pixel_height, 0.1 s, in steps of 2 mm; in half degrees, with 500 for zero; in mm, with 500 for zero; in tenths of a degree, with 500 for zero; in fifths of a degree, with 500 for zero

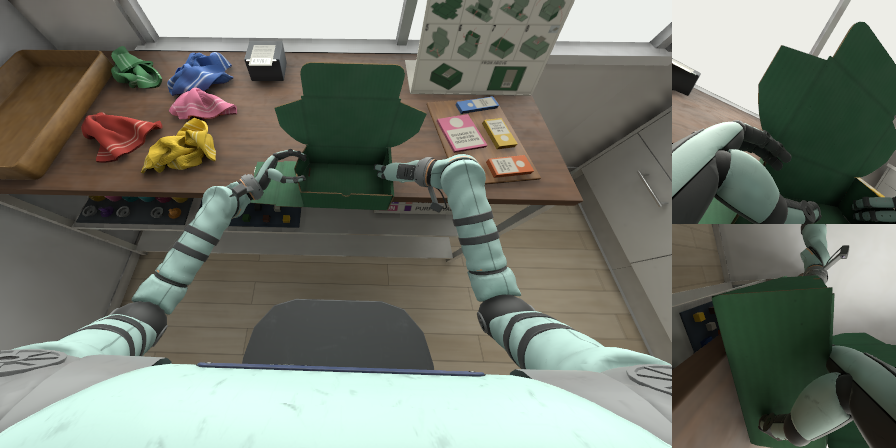R 133 501 381, -14 75 65, -98 -19 0, 12, tips 13 23 105, 18 48 105, 3 49 105. L -89 458 361, 99 14 3, 1 16 -99, 47, tips 16 -10 104, 18 -69 105, 4 -71 105. Base. Head 2 55. Camera 1294, 0 91 41, 100 0 0

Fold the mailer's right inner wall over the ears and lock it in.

R384174389503498501494t500501500i500495500m500495500 L301167417500500500500t496501500i500500500m499501500 B500500500
